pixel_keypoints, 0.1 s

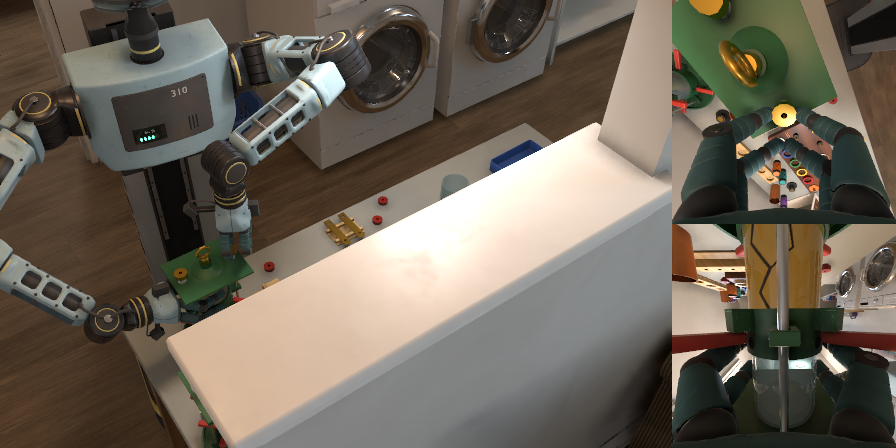R -258 133 1544, 82 -25 52, -56 -58 59, 69, tips 19 -42 131, 19 43 131, -19 38 131, -19 -38 131. L -193 48 1504, 2 70 71, -5 -71 70, 20, tips 19 18 131, 19 -18 131, -19 -8 127, -19 7 127. Base. Camera 1343, -2 -70 -71

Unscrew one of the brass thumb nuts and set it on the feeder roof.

R318623500381613503365578497t500533493i502450483m502453482r502546484 L394463505397522500404533510t500490496i500516494m500504499r500496498 B500500500
